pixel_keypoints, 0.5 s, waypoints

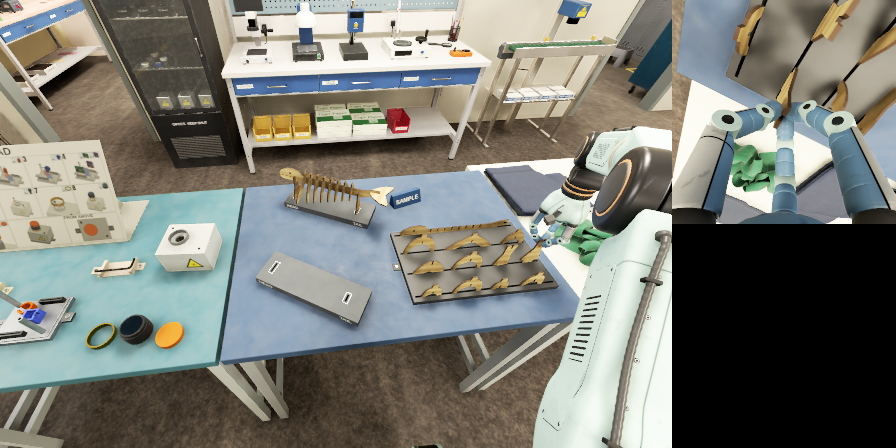R 548 42 746, 0 75 66, -11 -66 75, 3, tips 0 -10 147, 7 5 146, -7 6 146. Base. Camera 662, 0 -69 -73

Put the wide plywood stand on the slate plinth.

R733462486710521491705515484t500507497i497494498m503494498 B499500500
